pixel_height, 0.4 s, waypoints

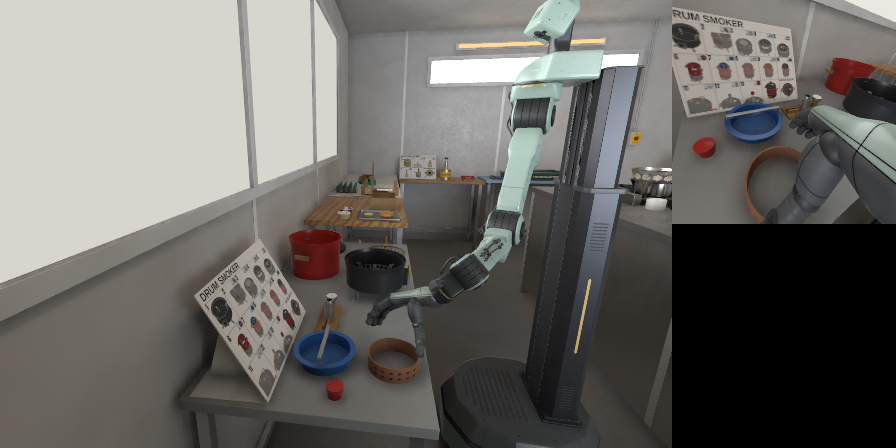R 145 511 781, -36 90 -26, -60 -1 80, 115, tips 19 -30 137, 27 143 138, 5 143 139, -16 143 135. Base. Camera 597, 0 25 97, 100 0 0

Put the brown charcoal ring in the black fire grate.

R392340081499500500500t501500500i500500500m500501500 B500500500
